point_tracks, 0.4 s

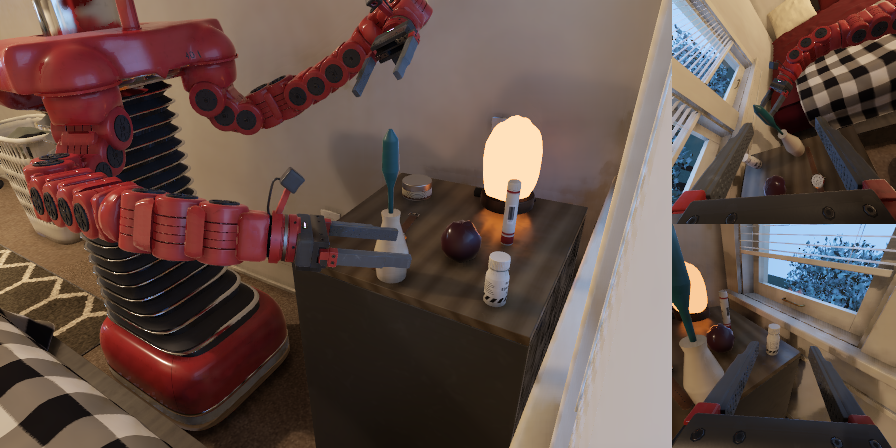R 81 31 625, 98 9 17, 11 44 -89, 64. L 74 -252 796, -33 79 -52, -73 14 67, 80. Camera 468, -6 -88 -48
0: (307.6, 238.6, 0.605)
1: (387.2, 231.7, 0.662)
2: (401.1, 261.5, 0.588)
10: (394.4, 40.4, 0.859)
11: (355.2, 89.4, 0.830)
12: (400.3, 69.5, 0.763)

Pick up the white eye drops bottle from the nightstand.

0: (369.0, 251.3, 0.649)
1: (438.3, 242.9, 0.707)
2: (457.5, 273.1, 0.633)
10: (394.3, 40.6, 0.859)
11: (355.1, 89.6, 0.830)
12: (400.1, 69.7, 0.763)
